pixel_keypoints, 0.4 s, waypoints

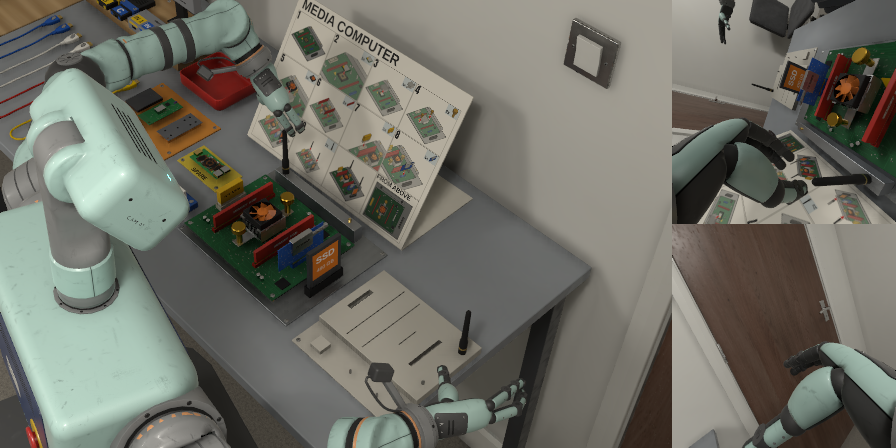R 183 197 1270, 34 -39 86, 94 16 -30, 81, tips 13 -10 103, 18 89 104, 3 90 105. L -85 -175 1759, 30 50 81, -55 -61 58, 24, tips 13 -21 105, 18 -58 106, 3 -58 105. Base. Camera 1306, 1 -69 -72

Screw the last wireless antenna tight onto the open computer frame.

R620810500604718500682743500 L494358442498420444517431448t500500500i500500500m500500500 B500500500
